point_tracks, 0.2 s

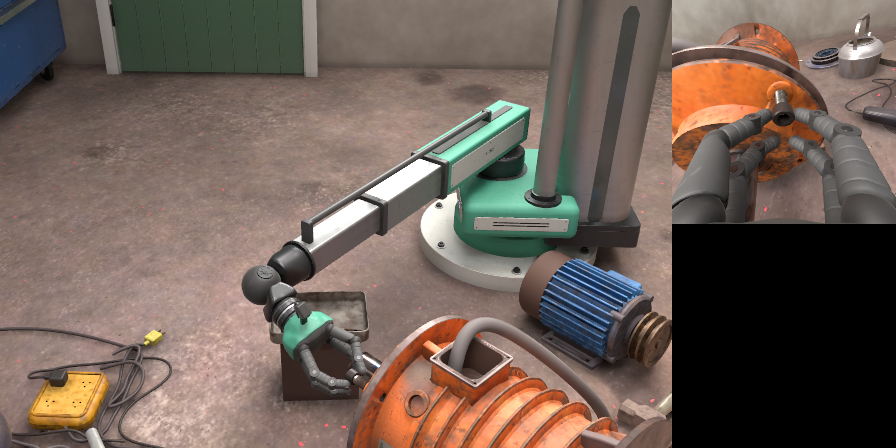R 25 264 1351, 65 62 -43, -76 53 -38, 22, tips 18 -20 147, 18 18 147, -18 13 147, -18 -13 147. Camera 1184, -1 -86 -51
0: (304.5, 331.0, 1.403)
1: (358.8, 371.8, 1.359)
2: (340.3, 386.6, 1.343)
3: (0.018, -0.020, 0.147)
4: (0.018, 0.018, 0.147)
5: (-0.018, 0.013, 0.147)
6: (-0.018, -0.013, 0.147)

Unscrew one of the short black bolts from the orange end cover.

0: (304.5, 331.1, 1.402)
1: (354.9, 375.1, 1.355)
2: (344.4, 383.5, 1.346)
3: (0.018, -0.004, 0.141)
4: (0.018, -0.005, 0.137)
5: (-0.018, -0.005, 0.137)
6: (-0.018, 0.005, 0.137)
